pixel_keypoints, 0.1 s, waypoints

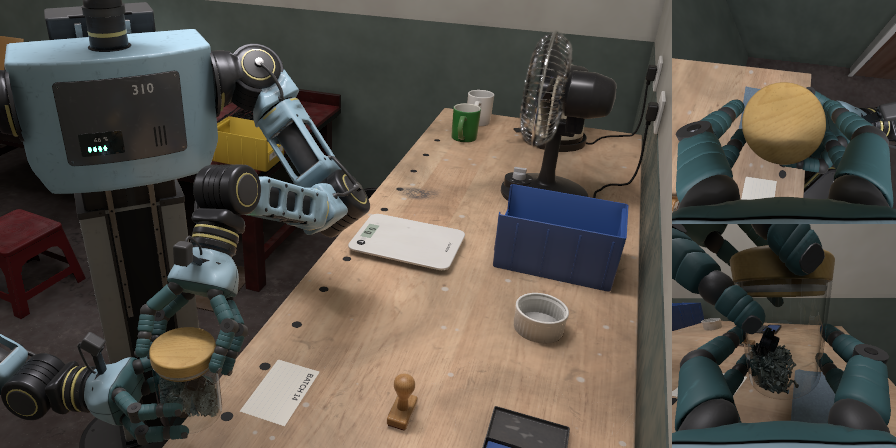R -190 220 836, 98 0 -21, -18 48 -86, 71, tips 19 -43 130, 19 44 131, -19 44 131, -19 -43 131. L -187 163 808, -20 95 -25, -96 -14 24, 82, tips 19 48 131, 19 -49 131, -19 -49 131, -19 50 131. Camera 1527, 1 -87 -49

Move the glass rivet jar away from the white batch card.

R269745501363723493341785508t500542488i500441475m500441475r500558475 L373555499318683499382702502t500493500i500507500m500506500r500493500
